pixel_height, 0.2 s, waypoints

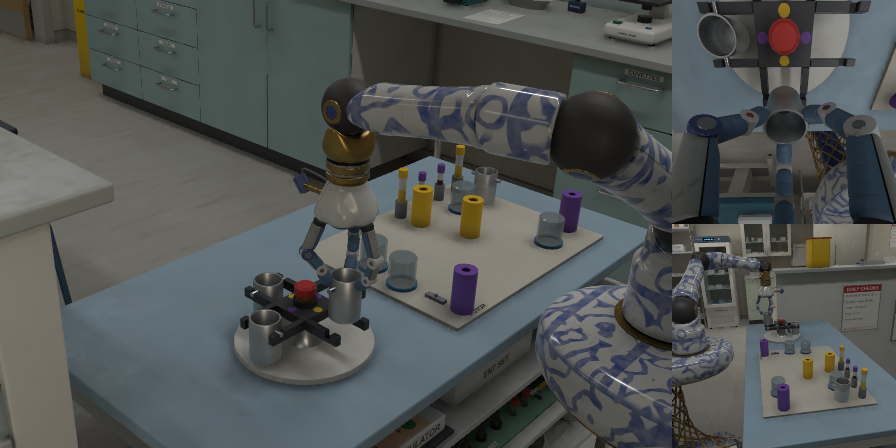R 31 604 1078, 1 100 0, 96 -1 28, 40, tips 0 -26 145, 25 15 145, -25 15 145. Base. Camera 764, 1 44 90, 100 -3 0

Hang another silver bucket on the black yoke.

R345278151500501499485t500531482i459478470m541477470 B500500500
